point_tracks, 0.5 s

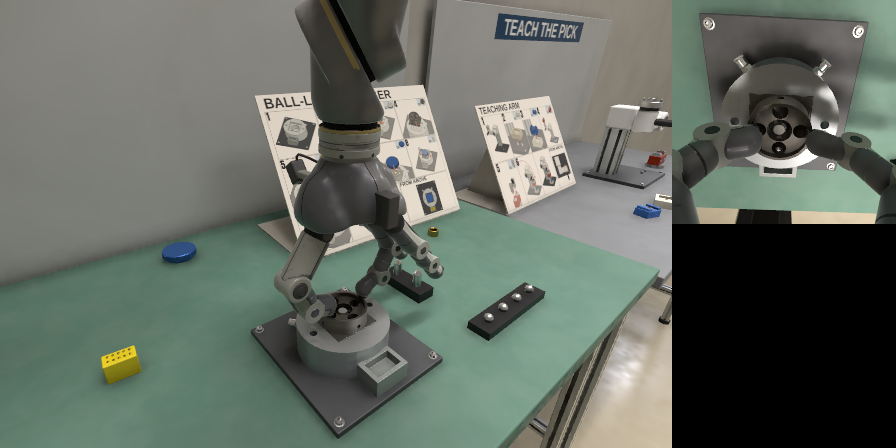R 11 91 436, -1 91 42, 79 -25 56, 34, tips 0 -29 159, 30 124 157, 0 28 160, -30 124 157. Base. Camera 337, 1 -91 -43
0: (346.8, 206.0, 0.385)
1: (326.1, 308.9, 0.421)
2: (361.8, 291.9, 0.451)
3: (0.000, -0.029, 0.159)
4: (0.030, 0.124, 0.157)
5: (0.000, 0.028, 0.160)
6: (-0.030, 0.124, 0.157)
base: (0.000, 0.000, 0.000)

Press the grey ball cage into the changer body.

0: (345.2, 199.8, 0.381)
1: (315.2, 308.9, 0.410)
2: (369.2, 283.5, 0.455)
3: (0.000, -0.044, 0.164)
4: (0.030, 0.125, 0.157)
5: (0.000, 0.039, 0.166)
6: (-0.030, 0.125, 0.157)
base: (0.000, 0.000, 0.001)
